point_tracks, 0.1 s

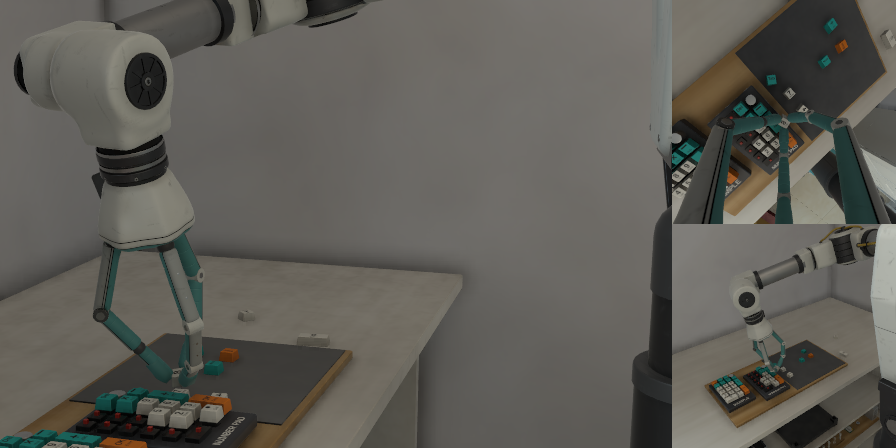R -151 138 1018, 12 90 42, 99 -15 4, 13, tips 0 -11 199, 12 6 199, -12 7 199. Base. Camera 399, 1 -98 -20
0: (153.0, 256.5, 0.967)
1: (159.5, 370.4, 1.017)
2: (194.0, 365.1, 1.019)
3: (0.000, -0.011, 0.199)
4: (0.012, 0.006, 0.199)
5: (-0.012, 0.007, 0.199)
base: (0.000, 0.000, 0.000)

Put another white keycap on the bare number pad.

0: (106.7, 275.5, 0.914)
1: (127.2, 388.6, 0.971)
2: (147.6, 388.8, 0.967)
3: (0.000, -0.007, 0.198)
4: (0.005, 0.003, 0.197)
5: (-0.005, 0.004, 0.197)
